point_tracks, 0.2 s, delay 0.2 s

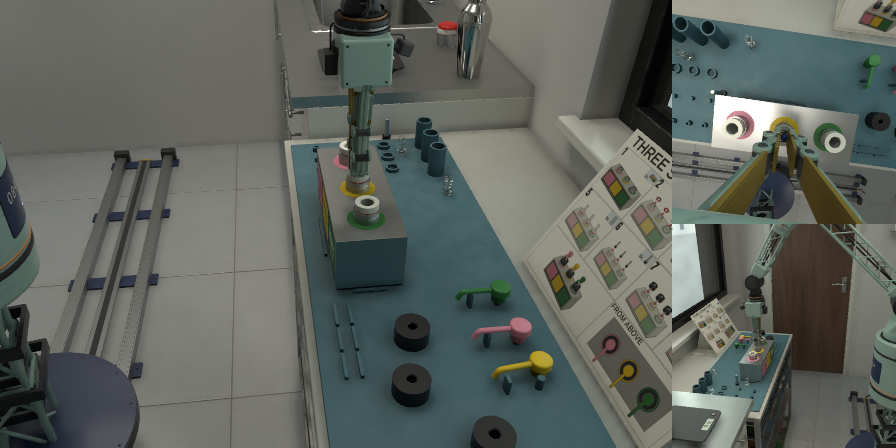R 40 -114 1089, 0 81 59, 12 58 -80, 12. Base. Camera 716, 0 -81 -58
0: (359.1, 97.7, 1.018)
1: (356.1, 155.5, 1.101)
2: (358.8, 164.2, 1.076)
base: (0.000, 0.000, 0.000)

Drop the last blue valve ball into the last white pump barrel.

0: (359.0, 97.6, 1.018)
1: (355.5, 153.8, 1.106)
2: (359.3, 165.9, 1.071)
